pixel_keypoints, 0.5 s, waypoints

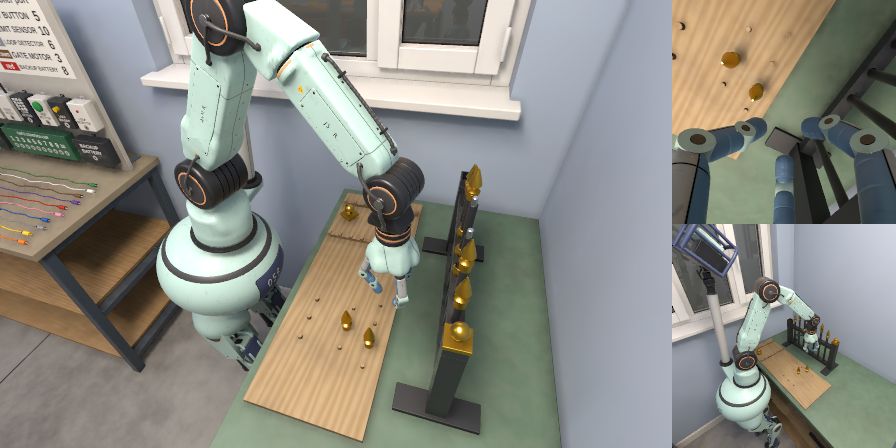R 110 130 728, 9 74 67, 95 13 -27, 36, tips 0 -26 147, 23 13 146, -22 13 147. Base. Camera 787, -5 -74 -67

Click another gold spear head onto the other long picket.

R532598594520646582543653587t500499500i500500500m499500500 B500500500
